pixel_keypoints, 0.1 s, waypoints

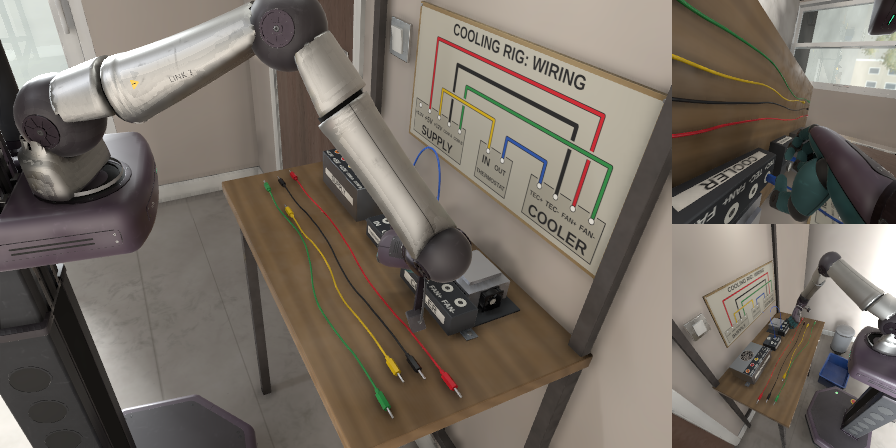R 141 66 914, 47 15 87, -85 -19 49, 12, tips 17 28 107, 17 66 108, 7 43 74, -10 40 66, -22 39 60. Base. Camera 660, 0 -81 -58

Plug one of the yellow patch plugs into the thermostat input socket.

R551540484583560486563557487t500500500i500500500m500500499r500500499l501501499 B500500500
